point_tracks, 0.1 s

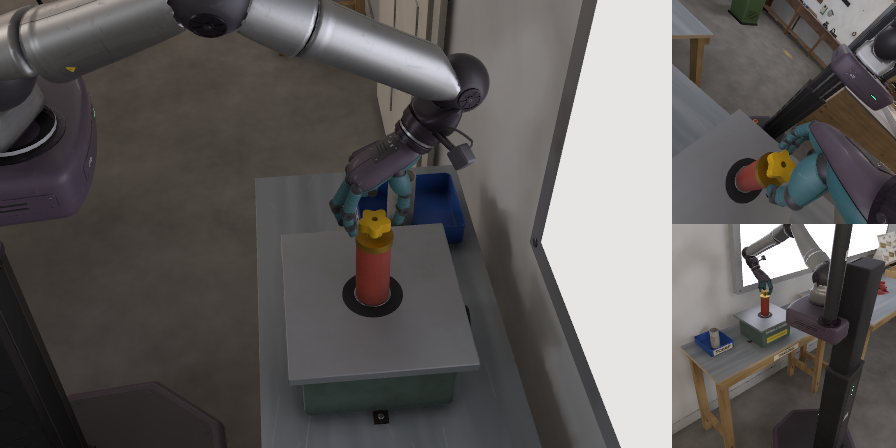R 56 -4 1145, 2 72 69, -98 16 -15, 53, tips 15 13 124, 23 81 125, 6 81 125, -10 40 66, -21 39 59. Camera 1098, -1 -72 -69
0: (375.3, 154.7, 1.062)
1: (398.2, 215.8, 1.150)
2: (348.9, 224.0, 1.139)
3: (0.015, 0.013, 0.124)
4: (0.023, 0.081, 0.125)
5: (0.006, 0.081, 0.125)
6: (-0.010, 0.040, 0.066)
7: (-0.021, 0.039, 0.059)

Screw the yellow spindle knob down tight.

0: (375.3, 154.6, 1.061)
1: (394.0, 210.0, 1.159)
2: (352.6, 229.7, 1.130)
6: (-0.010, 0.040, 0.065)
7: (-0.021, 0.040, 0.059)
